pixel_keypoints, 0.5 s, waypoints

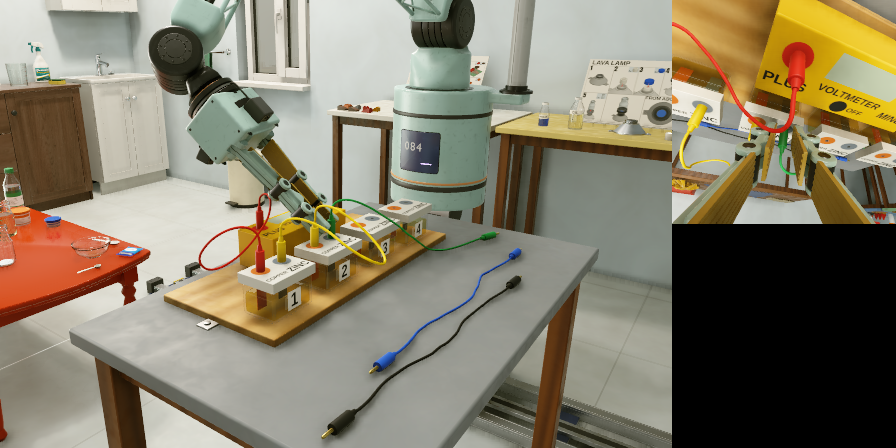R -29 -9 903, 67 75 -2, 36 -30 88, 24. Camera 388, 0 -95 -32

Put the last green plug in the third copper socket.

R429375504476463513482454515
